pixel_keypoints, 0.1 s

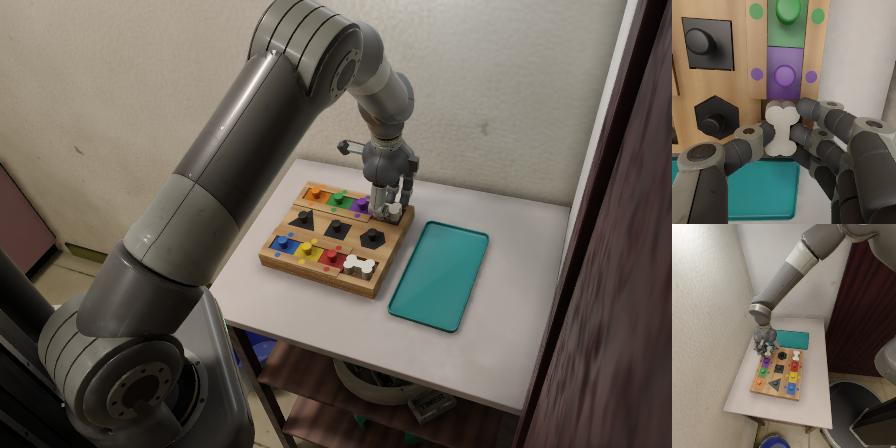R 111 -46 1187, 8 63 77, 41 -73 55, 16, tips 0 -22 175, 30 21 178, 0 18 177, -30 21 178. Base. Camera 914, -12 -68 -72

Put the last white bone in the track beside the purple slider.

R550412504549475507552465501t500506498i500494498m500500500r500495498 B500500500
